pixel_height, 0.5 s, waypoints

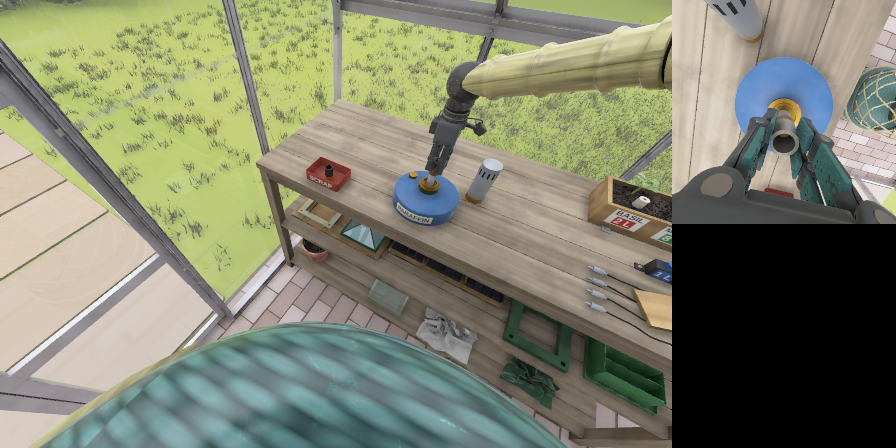R 301 509 634, 0 100 0, -53 0 -85, 28. Camera 680, 0 78 62, 100 0 0

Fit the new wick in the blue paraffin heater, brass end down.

R435165161500501501498
